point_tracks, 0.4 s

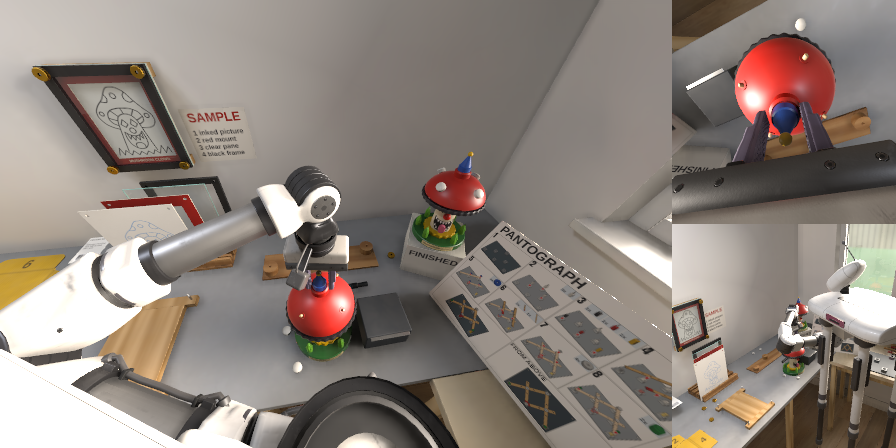R -34 123 471, 0 74 68, -100 -2 2, 37. Base. Head 18 43. Camera 1416, 0 -74 -68
0: (315.7, 242.7, 0.390)
1: (332.5, 281.7, 0.470)
2: (305.3, 281.1, 0.471)
base: (0.000, 0.000, 0.000)
head: (0.313, 0.745)

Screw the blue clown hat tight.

0: (315.0, 242.6, 0.390)
1: (329.5, 274.5, 0.483)
2: (306.8, 288.6, 0.458)
